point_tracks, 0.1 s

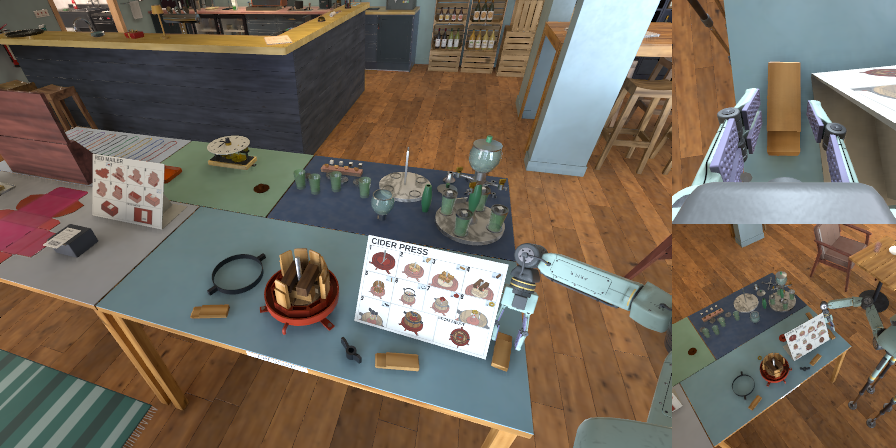R 490 326 1011, -23 97 11, -89 -25 38, 50. Base. Camera 952, -4 -79 -62
0: (517.7, 297.2, 0.998)
1: (519.1, 341.3, 0.998)
2: (492.7, 332.1, 1.025)
base: (0.000, 0.000, 0.000)

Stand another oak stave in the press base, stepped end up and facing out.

0: (516.1, 300.6, 1.006)
1: (517.5, 344.3, 1.006)
2: (491.3, 335.1, 1.033)
